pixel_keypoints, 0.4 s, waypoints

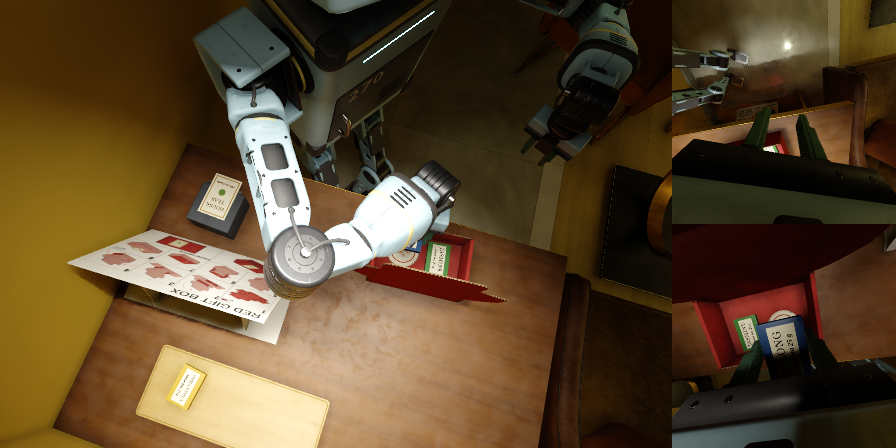R 172 27 937, -6 48 88, -97 -22 6, 57. L 452 -158 920, 1 29 96, 74 64 -20, 36. Base. Camera 1074, 0 -29 -96

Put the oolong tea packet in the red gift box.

R624515564621552558594543557 L724354501707406501686384501 B500500500
